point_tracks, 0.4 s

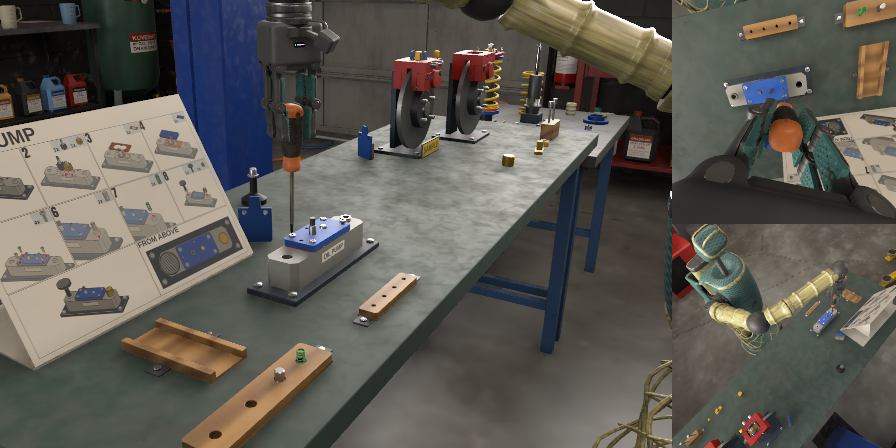R -66 -147 963, -1 93 36, -84 19 -50, 31. Camera 453, 0 -93 -36
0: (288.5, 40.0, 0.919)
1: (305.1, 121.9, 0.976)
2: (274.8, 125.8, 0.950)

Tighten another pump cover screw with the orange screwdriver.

0: (289.2, 39.9, 0.920)
1: (293.8, 120.4, 0.984)
2: (287.8, 126.7, 0.944)
